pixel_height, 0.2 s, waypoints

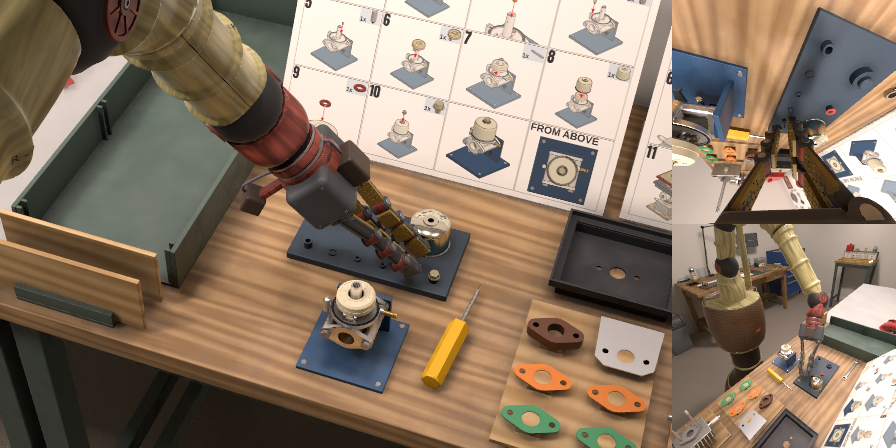R 93 905 840, 62 78 0, 0 0 100, 12. Base. Camera 947, 1 71 70, 100 -2 0

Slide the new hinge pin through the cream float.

R404254042501500501488 B500500500
